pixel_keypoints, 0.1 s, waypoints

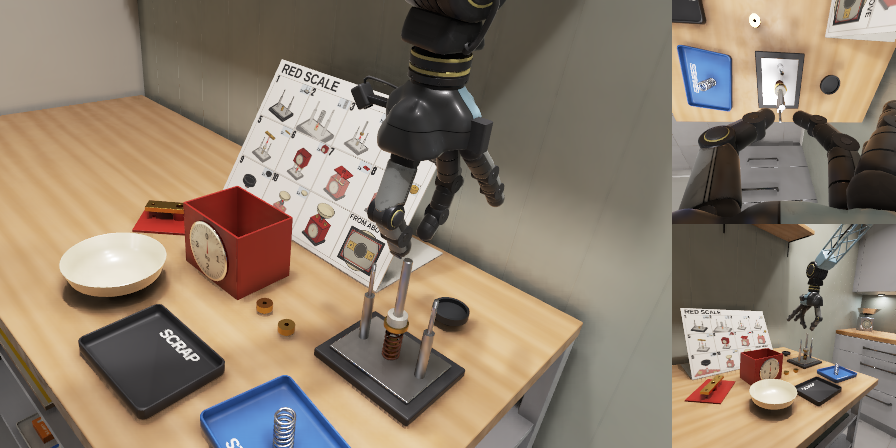R 91 8 624, -5 85 53, 70 -35 62, 24, tips 0 -25 176, 30 125 157, 0 22 178, -30 124 157. Camera 514, 9 -87 -49

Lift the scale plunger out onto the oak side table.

R588393522560545517585522521t500500500i500500500m500500500r500500500
